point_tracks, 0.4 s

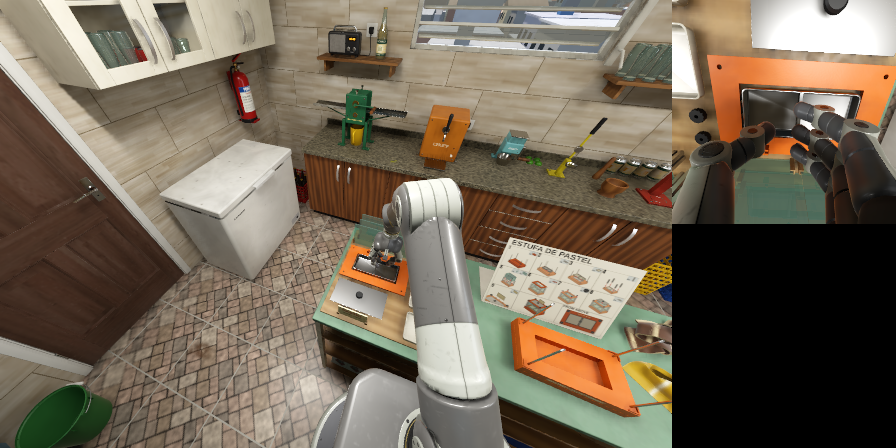R 213 162 996, 0 70 71, -93 -26 26, 20, tips 0 -23 176, 30 20 178, 0 20 178, -30 20 178. Base. Camera 934, 0 -70 -72
0: (387.3, 242.1, 0.911)
1: (387.3, 260.8, 0.991)
2: (378.5, 258.1, 1.001)
3: (0.000, -0.023, 0.176)
4: (0.030, 0.020, 0.178)
5: (0.000, 0.020, 0.178)
6: (-0.030, 0.020, 0.178)
base: (0.000, 0.000, 0.000)

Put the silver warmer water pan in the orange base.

0: (380.5, 244.0, 0.937)
1: (381.0, 261.8, 1.019)
2: (372.5, 259.1, 1.029)
3: (0.000, -0.023, 0.175)
